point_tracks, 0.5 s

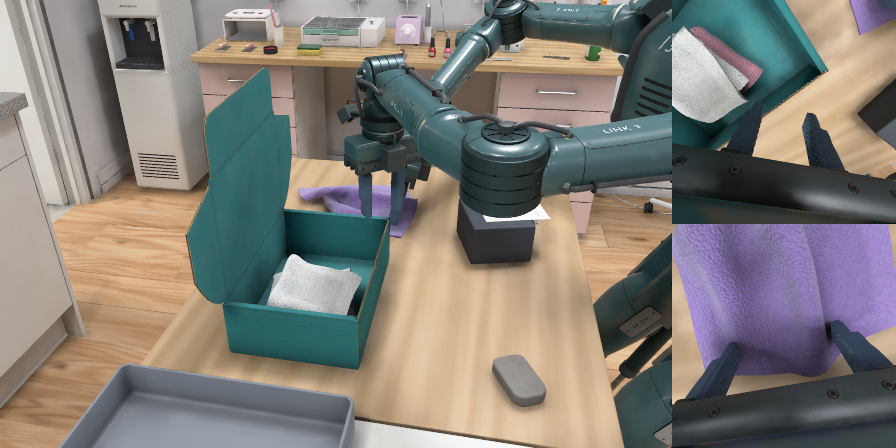R 127 -37 1251, -17 83 53, 22 -49 84, 99. L 73 -31 976, 2 87 49, 90 -23 37, 44. Base. Camera 1411, -3 -87 -50
0: (409.9, 153.1, 1.187)
1: (392.4, 218.9, 1.201)
2: (400.3, 192.1, 1.301)
10: (381.8, 134.0, 0.916)
11: (397.6, 199.7, 0.987)
12: (363.0, 208.5, 0.964)
base: (0.000, 0.000, 0.000)

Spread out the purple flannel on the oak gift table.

0: (415.4, 150.1, 1.182)
1: (398.5, 215.6, 1.199)
2: (407.0, 190.6, 1.293)
10: (399.6, 130.2, 0.942)
11: (416.8, 196.2, 1.008)
12: (378.3, 201.4, 0.995)
